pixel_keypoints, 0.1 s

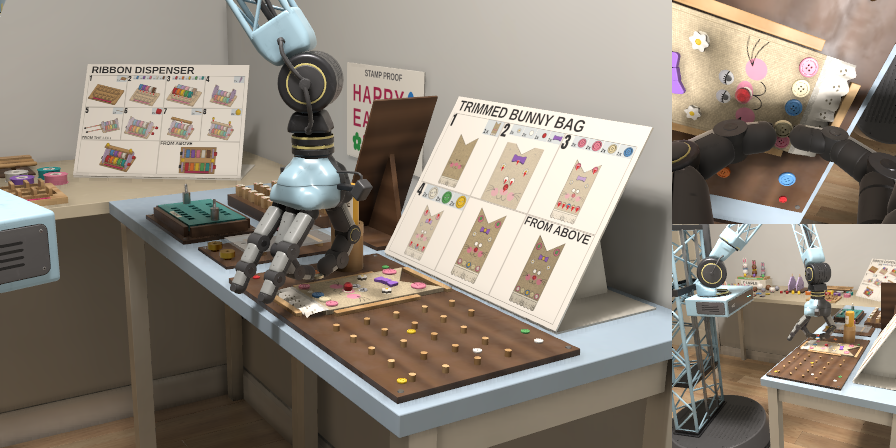R -29 74 1255, 2 97 24, -72 18 -67, 11, tips 0 -19 158, 30 117 164, 0 15 160, -30 116 163. Base. Camera 426, 0 -97 -26

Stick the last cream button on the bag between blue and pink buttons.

R471466505479583504467589506t500501500i500500500m500499499r500499500 B500500500
